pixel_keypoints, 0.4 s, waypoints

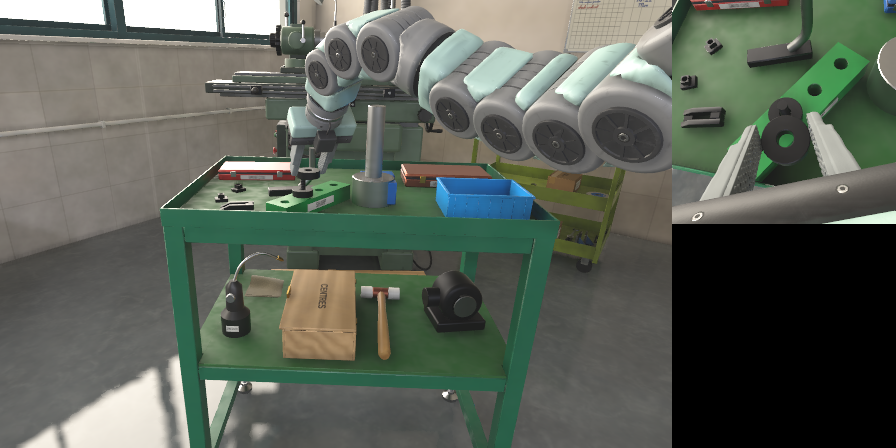R -54 -113 879, -23 49 84, 94 -10 31, 46. Base. Camera 316, 2 -93 -35

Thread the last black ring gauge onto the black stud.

R483351507457414508485411504 B500500500
